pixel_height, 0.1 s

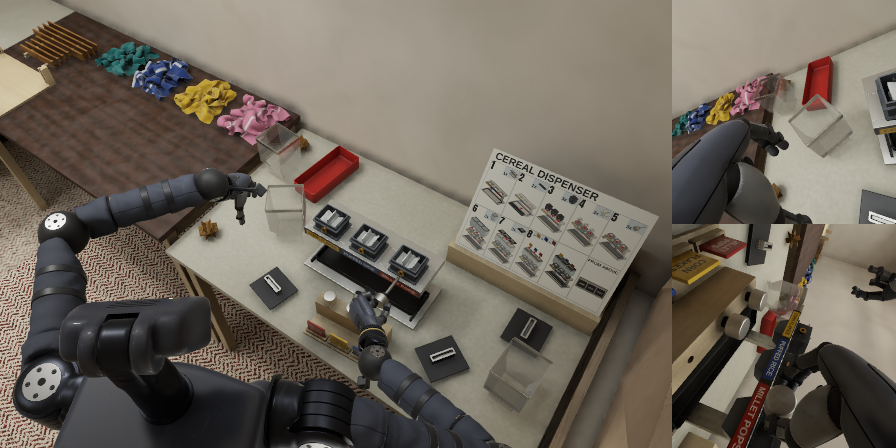R 51 1145 661, 55 41 73, -80 0 60, 27, tips 16 26 124, 24 67 125, 7 68 125, -10 42 56, -22 42 51. L -283 1029 888, 0 100 0, -16 0 -99, 77, tips 15 -1 124, 24 -92 126, 6 -93 126, -10 -40 66, -22 -39 59. Base. Camera 1337, -4 78 62, 100 5 0

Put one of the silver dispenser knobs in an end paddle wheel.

R380299193500500500486t504539483i497478492m499480492r500499501l500500500 L245205308t500500500i500500500m500500500r500499499l500500499 B500500500
